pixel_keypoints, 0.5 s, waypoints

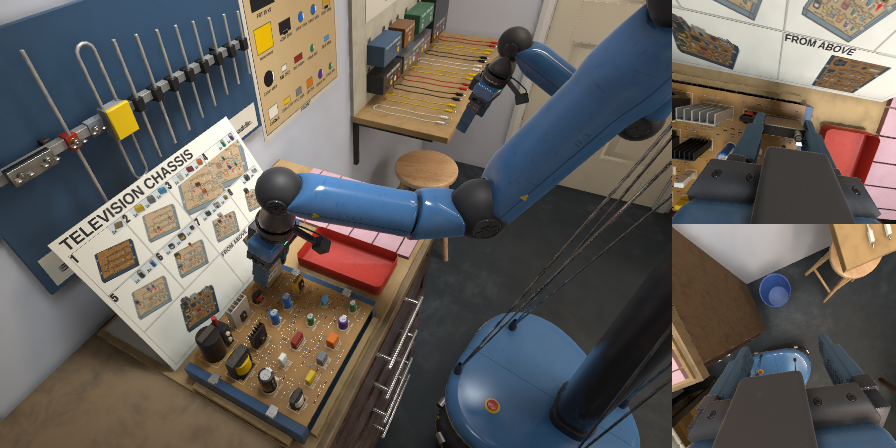R 371 -288 1133, -18 57 80, 64 -55 53, 94. L -130 86 814, -19 62 76, 47 -63 62, 53. Base. Camera 707, -4 -72 -69

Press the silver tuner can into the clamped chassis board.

R655287500 L440521520445558514427590522 B500500500
